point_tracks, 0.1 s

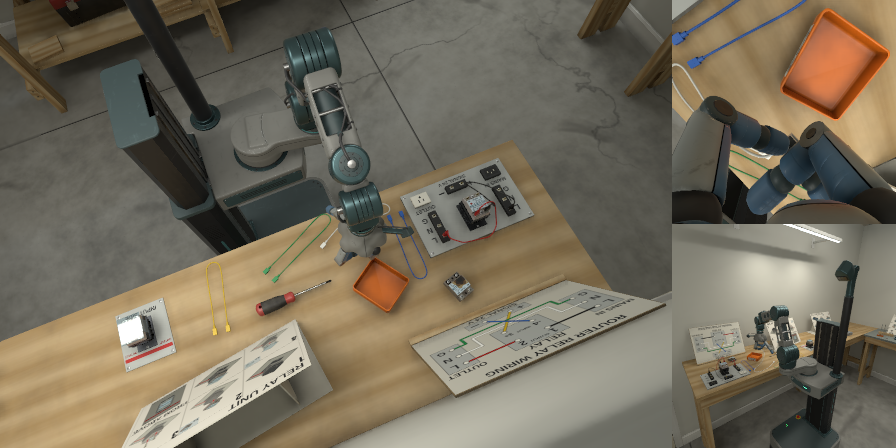R 65 60 1090, 7 38 92, -78 60 -18, 0, tips 0 -7 133, -23 0 98, 0 13 131, -126 0 136. Base. Camera 1996, -7 -38 -92
0: (361.0, 229.9, 0.980)
1: (365.2, 245.4, 1.092)
2: (358.7, 250.5, 1.088)
3: (0.000, -0.007, 0.133)
4: (-0.023, 0.000, 0.098)
5: (0.000, 0.013, 0.131)
6: (-0.126, 0.000, 0.136)
base: (0.000, 0.000, 0.000)

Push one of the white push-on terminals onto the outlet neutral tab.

0: (371.8, 227.7, 0.969)
1: (373.9, 242.8, 1.083)
2: (369.3, 249.4, 1.077)
3: (0.000, -0.006, 0.132)
4: (-0.023, 0.000, 0.099)
5: (0.000, 0.011, 0.129)
6: (-0.127, 0.000, 0.135)
